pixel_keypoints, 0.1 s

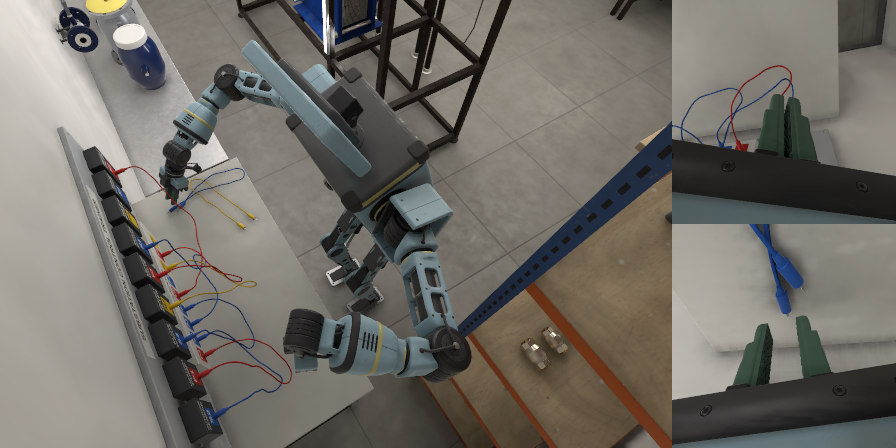R -620 -94 1518, -34 73 60, 73 61 -32, 24. L -74 304 958, -6 47 88, 11 88 -47, 3. Base. Camera 2128, -1 -47 -88

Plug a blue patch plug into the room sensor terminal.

R339427505 L468673500469699498468680502 B500500500
